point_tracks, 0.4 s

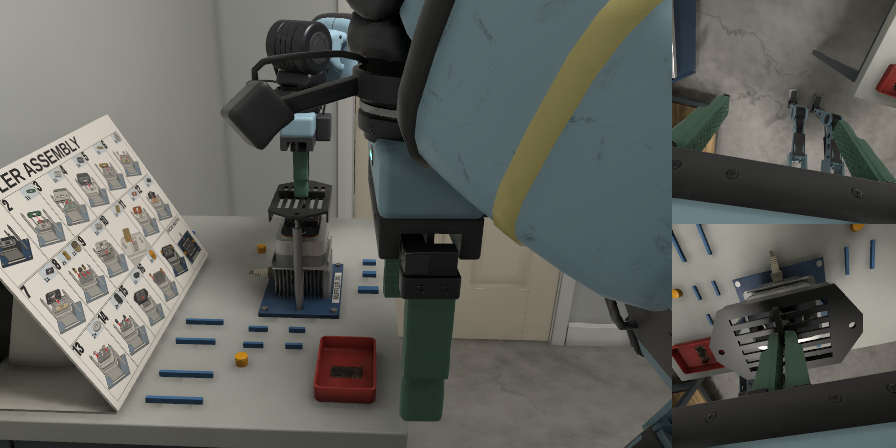R -53 -56 876, -1 92 39, 5 -39 92, 5. L 43 62 339, 0 92 39, 1 -39 92, 110. Base. Camera 471, 0 -92 -39
0: (299.3, 108.6, 0.829)
1: (299.8, 189.4, 0.865)
2: (301.5, 184.1, 0.887)
10: (418.9, 128.6, 0.292)
11: (397.3, 275.4, 0.399)
12: (421.8, 401.9, 0.279)
base: (0.000, 0.000, 0.000)

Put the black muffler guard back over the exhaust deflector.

0: (299.5, 118.1, 0.835)
1: (300.2, 197.5, 0.872)
2: (301.6, 193.0, 0.891)
